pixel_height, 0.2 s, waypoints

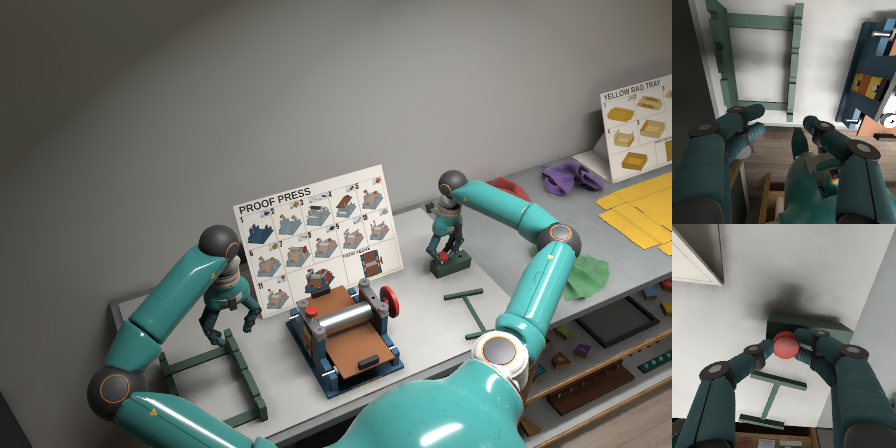R 287 1105 1239, 0 100 0, 81 0 58, 19, tips 0 -18 145, 12 19 146, -12 18 146. L -215 956 838, 0 100 -1, 90 1 44, 42, tips 0 30 145, 12 -29 147, -12 -29 147. Base. Camera 1177, 0 63 78, 100 0 0

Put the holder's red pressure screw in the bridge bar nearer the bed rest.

R442244116500486500485t500518492i500484493m500486494 L232330221i500500500m500500500 B500500500
